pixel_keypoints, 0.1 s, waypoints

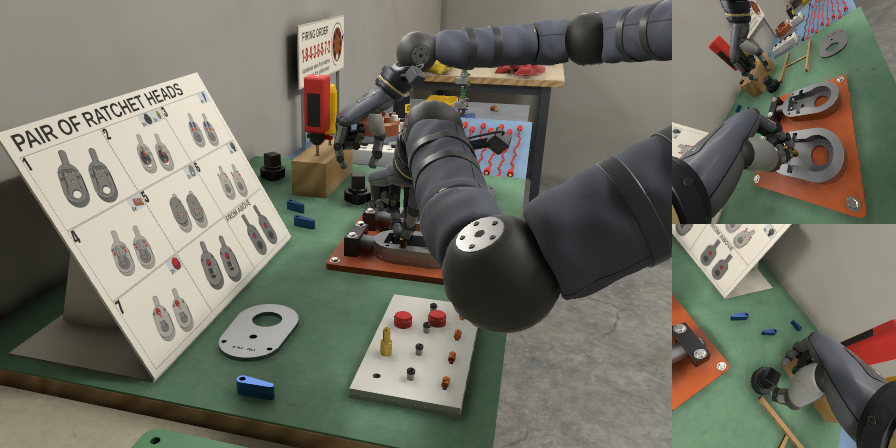R 41 -117 1230, 0 93 36, -100 2 -5, 23, tips 15 20 125, 15 73 126, 6 43 74, -10 40 66, -22 40 59. L 104 9 988, -3 89 46, 22 46 -86, 0, tips 15 -42 124, 24 -55 126, 6 -53 125, -10 -42 59, -22 -40 54. Base. Camera 422, 0 -93 -37

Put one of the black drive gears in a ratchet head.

R522314502533410502508411502t500500500i500500500m500500500r500500500l500499501 L574399501570516501566506501t502486495i498508497m500506497r501501501l500500500
